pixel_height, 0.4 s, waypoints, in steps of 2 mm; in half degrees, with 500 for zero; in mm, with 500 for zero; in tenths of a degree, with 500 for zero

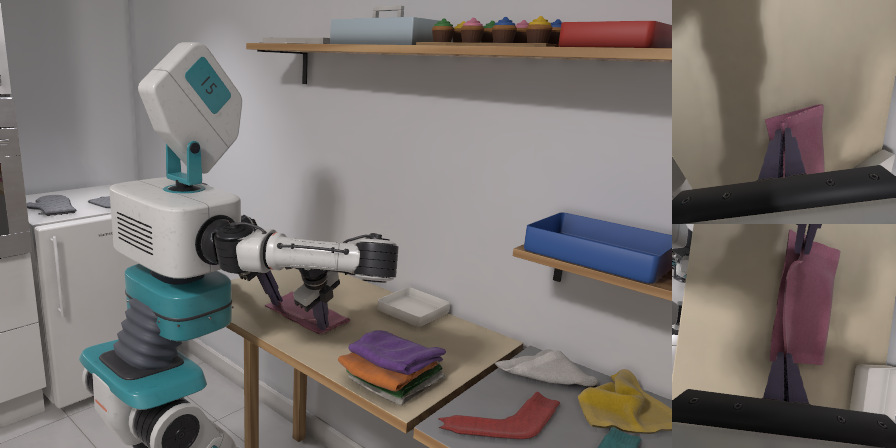R -9 708 1429, 13 91 38, 65 -37 66, 3. L -154 707 1579, 38 91 14, 65 -37 66, 4. Base. Camera 1514, 1 28 96, 100 -4 0

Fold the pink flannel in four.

R322322404498500502516 L275298404498500502514 B500500500
